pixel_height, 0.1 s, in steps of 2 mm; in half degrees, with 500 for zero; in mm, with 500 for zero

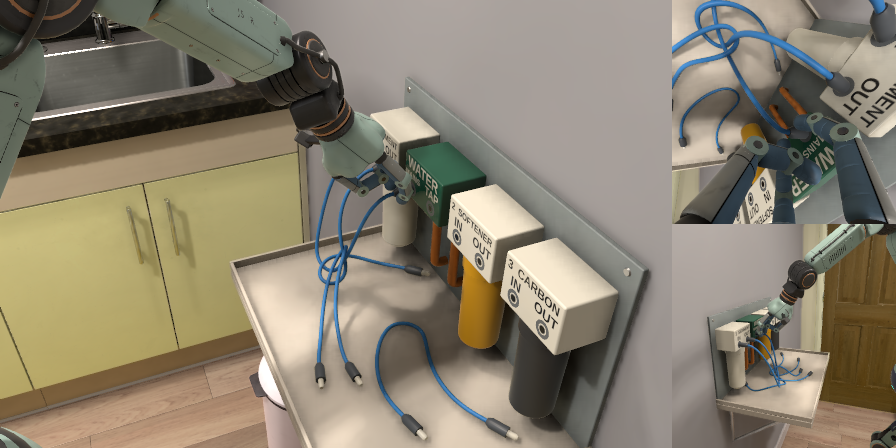R 67 518 807, 50 85 20, 78 -53 32, 31, tips 0 28 102, 19 11 146, -18 10 146. Camera 1564, -1 58 82, 100 2 0

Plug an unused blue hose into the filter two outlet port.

R382192526500501500499t500500500i499499500m499500500
